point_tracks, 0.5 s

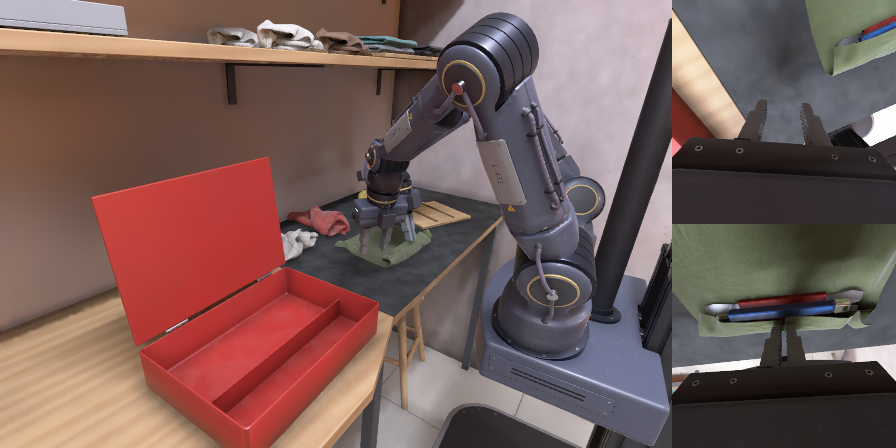R 206 33 1051, 24 96 15, 66 -27 70, 6. L 87 54 876, -9 85 52, 94 -11 33, 40. Base. Camera 471, 2 -93 -38
0: (400.1, 192.9, 1.033)
1: (406.8, 236.4, 1.042)
2: (411.6, 233.6, 1.060)
10: (380.3, 200.4, 0.813)
11: (384.2, 244.5, 0.886)
12: (360.6, 247.9, 0.866)
base: (0.000, 0.000, 0.000)

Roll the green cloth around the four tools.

0: (393.7, 191.4, 1.045)
1: (400.4, 234.4, 1.054)
2: (405.3, 231.7, 1.072)
10: (380.2, 200.5, 0.813)
11: (384.1, 244.5, 0.886)
12: (360.5, 248.0, 0.866)
